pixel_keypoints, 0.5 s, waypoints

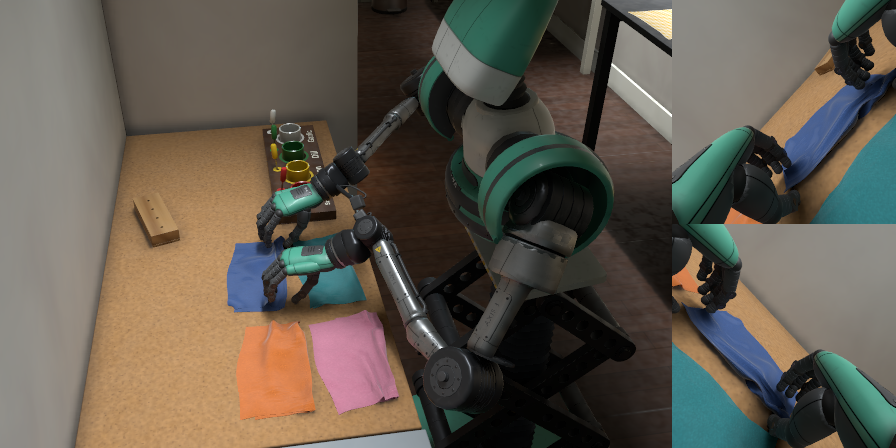R -122 36 1626, -36 81 47, -86 -8 -51, 29, tips 15 24 125, 21 69 126, 4 69 125, -12 69 121, -28 71 109. L -98 134 1479, -36 81 46, 93 35 11, 29, tips 15 -25 124, 21 -69 125, 4 -69 125, -13 -69 122, -28 -72 109. Base. Camera 1763, -1 -83 -56

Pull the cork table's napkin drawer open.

R461446495461516497439519499t500500500i500500500m500500500r500500500l500500500 L470518494472599497445590499t500501500i500500500m500501500r500500500l500499500 B500500500
